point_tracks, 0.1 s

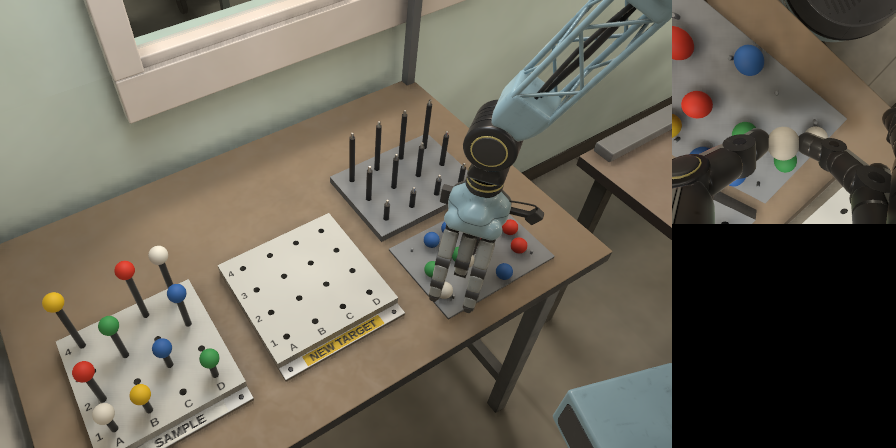R 238 60 1104, 0 69 72, -39 67 -64, 24, tips 0 -25 174, 30 99 175, 0 22 176, -30 99 175. Base. Camera 1762, -2 -65 -76
0: (476.9, 209.2, 1.018)
1: (468.6, 247.5, 1.118)
2: (462.7, 264.3, 1.091)
3: (0.000, -0.025, 0.174)
4: (0.030, 0.099, 0.175)
5: (0.000, 0.022, 0.176)
6: (-0.030, 0.099, 0.175)
base: (0.000, 0.000, 0.000)

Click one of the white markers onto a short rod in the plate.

0: (458.8, 184.9, 1.019)
1: (451.1, 228.3, 1.115)
2: (446.9, 239.0, 1.096)
3: (0.000, 0.001, 0.163)
4: (0.030, 0.097, 0.175)
5: (0.000, -0.015, 0.158)
6: (-0.030, 0.095, 0.176)
